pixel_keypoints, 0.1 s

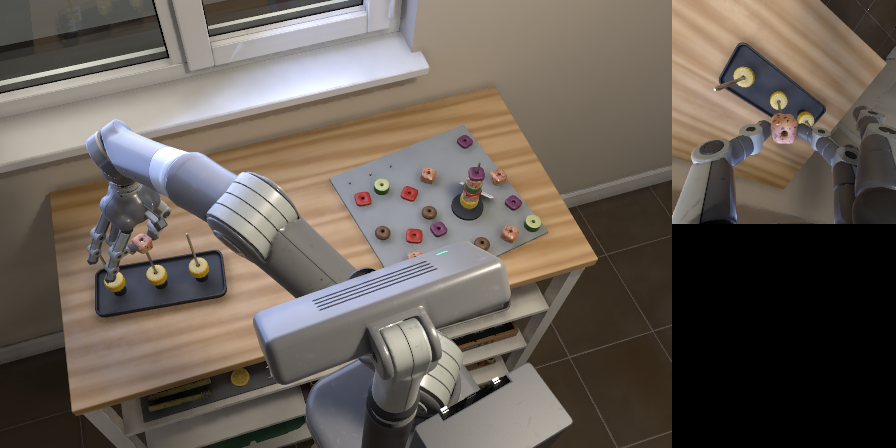R -410 33 1436, -7 60 80, -70 54 -47, 30, tips 0 -28 175, 30 98 175, 0 25 177, -30 99 175. Base. Camera 2266, 0 -54 -84

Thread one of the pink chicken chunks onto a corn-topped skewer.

R301482511315524510301538515t500507498i500500500m500490497r500500500 B500500500
